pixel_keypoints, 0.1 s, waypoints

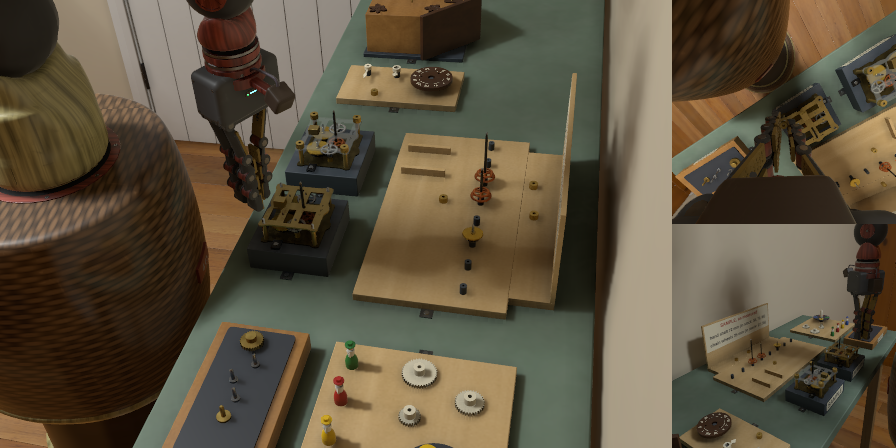R -103 -45 1060, 7 76 64, 70 -50 51, 9. Camera 744, -8 -76 -64

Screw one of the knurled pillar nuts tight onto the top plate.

R408342511414469510426453510
